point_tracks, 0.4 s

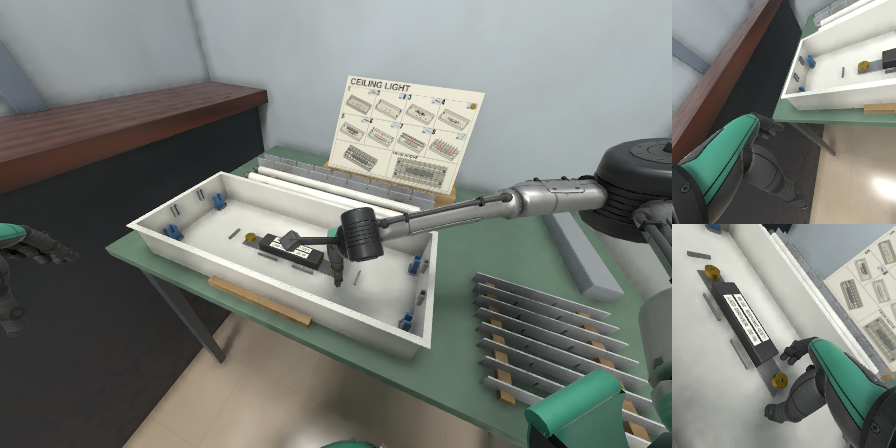R -1 95 518, -6 76 65, -11 -65 75, 72, tips 15 3 124, 24 90 125, 6 91 125, -10 40 66, -22 39 59. L -409 87 314, -6 76 65, 32 63 -71, 96, tips 15 12 123, 21 -106 124, 4 -106 125, -13 -107 122, -28 -104 102. Base. Head -19 31. Camera 436, 6 -76 -65
0: (338.1, 225.3, 0.440)
1: (336.9, 281.1, 0.483)
2: (332.8, 249.6, 0.553)
3: (0.015, 0.003, 0.124)
4: (0.024, 0.090, 0.125)
5: (0.006, 0.091, 0.125)
6: (-0.010, 0.040, 0.066)
7: (-0.022, 0.039, 0.059)
10: (-46.9, 219.8, 0.236)
11: (14.7, 324.7, 0.273)
12: (65.0, 255.0, 0.355)
13: (0.015, 0.012, 0.123)
14: (0.021, -0.106, 0.124)
15: (0.004, -0.106, 0.125)
16: (-0.013, -0.107, 0.122)
17: (-0.028, -0.104, 0.102)
base: (0.000, 0.000, 0.000)
head: (-0.332, 0.542)

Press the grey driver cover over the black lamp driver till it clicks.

0: (346.9, 204.6, 0.417)
1: (343.6, 265.2, 0.460)
2: (340.6, 234.3, 0.529)
10: (-47.1, 219.9, 0.236)
11: (14.5, 324.8, 0.273)
12: (64.9, 255.1, 0.355)
